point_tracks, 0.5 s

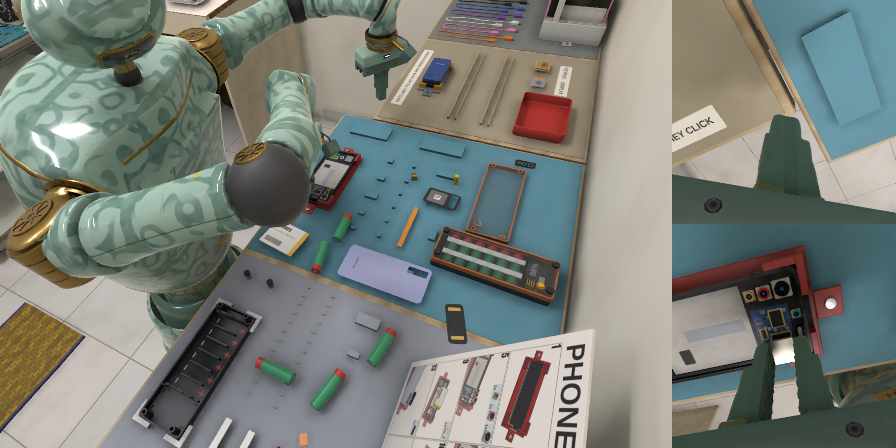R -63 -90 822, 8 62 78, -44 73 -53, 17. L 110 -318 945, 9 62 78, -91 37 -19, 0. Base. Camera 610, -9 -63 -77
0: (296.9, 135.9, 0.728)
1: (309.6, 175.0, 0.832)
2: (301.3, 186.5, 0.812)
10: (380.2, 44.8, 0.852)
11: (376.5, 94.1, 0.943)
12: (383.7, 91.6, 0.947)
base: (0.000, 0.000, 0.000)

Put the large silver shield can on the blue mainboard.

0: (298.1, 138.8, 0.735)
1: (311.8, 176.0, 0.841)
2: (301.4, 190.5, 0.816)
10: (380.2, 44.8, 0.852)
11: (376.5, 94.2, 0.943)
12: (383.8, 91.7, 0.947)
